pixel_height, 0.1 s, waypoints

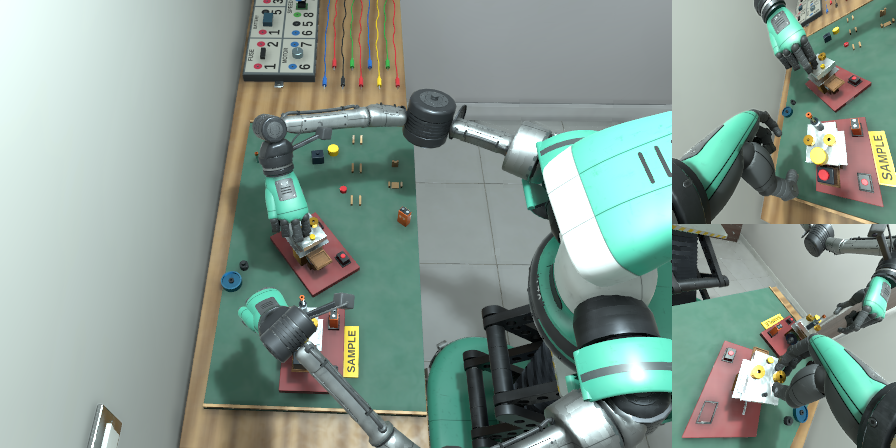R -83 1010 684, -1 100 -1, 31 0 -95, 15, tips 15 29 124, 24 59 126, 6 60 125, -10 40 66, -21 39 60. L -108 974 448, 0 100 0, 48 0 -88, 38, tips 15 -10 114, 15 -83 115, 6 -43 74, -10 -41 66, -22 -39 60. Base. Camera 1157, 0 82 57, 100 0 0

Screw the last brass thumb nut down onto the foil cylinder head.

R297228147500560500485t501512498i499494498m500497498r500500496l501501496 L276326184500500500501t500499500i500501500m500501498r500500500l500500500 B500501500
